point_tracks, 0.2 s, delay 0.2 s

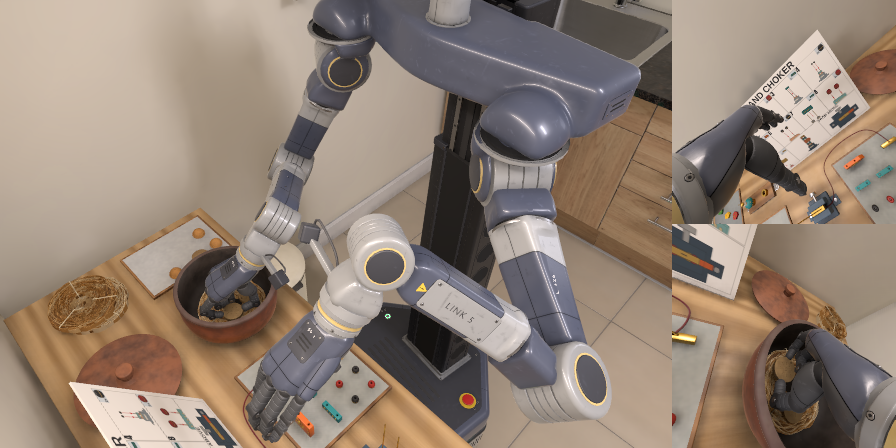R -205 179 1058, 1 71 71, -94 25 -23, 21, tips 17 22 107, 17 72 108, 7 45 63, -10 43 56, -22 42 51. L -51 214 686, 2 70 71, 81 -42 40, 96, tips 15 12 123, 21 -106 124, 4 -106 125, -13 -107 122, -28 -104 102. Base. Camera 1713, -1 -70 -71
0: (222.9, 274.2, 0.973)
1: (242.7, 309.6, 1.063)
2: (222.2, 315.6, 1.053)
3: (0.017, 0.022, 0.107)
4: (0.017, 0.072, 0.108)
5: (0.007, 0.045, 0.063)
6: (-0.010, 0.043, 0.056)
7: (-0.022, 0.042, 0.051)
10: (288.7, 338.0, 0.601)
11: (332.5, 364.8, 0.710)
12: (256.9, 414.0, 0.663)
13: (0.015, 0.012, 0.123)
14: (0.021, -0.106, 0.124)
15: (0.004, -0.106, 0.125)
16: (-0.013, -0.107, 0.122)
17: (-0.028, -0.104, 0.102)
base: (0.000, 0.000, 0.000)

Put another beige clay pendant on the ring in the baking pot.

0: (224.7, 280.4, 0.986)
1: (240.4, 316.0, 1.074)
2: (227.5, 319.9, 1.068)
3: (0.017, 0.027, 0.105)
4: (0.018, 0.066, 0.106)
5: (0.007, 0.044, 0.064)
7: (-0.021, 0.042, 0.051)
10: (288.7, 338.2, 0.601)
11: (332.4, 365.1, 0.709)
12: (256.9, 414.3, 0.663)
